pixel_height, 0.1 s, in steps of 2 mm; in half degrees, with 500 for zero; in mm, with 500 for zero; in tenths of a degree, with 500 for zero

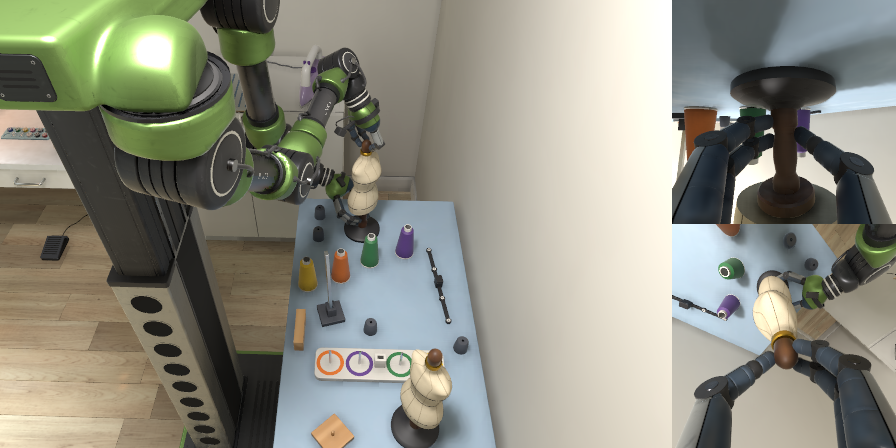R 84 861 1077, 13 96 25, -67 -10 74, 17, tips 0 -17 144, 12 18 146, -12 16 145. L 78 1147 1083, 57 45 -69, 80 -11 59, 19, tips 0 19 145, 12 -19 145, -12 -15 146. Base. Camera 1977, 0 74 68, 100 0 0

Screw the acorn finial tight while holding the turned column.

R366142560499477501502t500500500i500502500m500502500 L360216415500500500485t500474488i500520492m500518492 B500500500
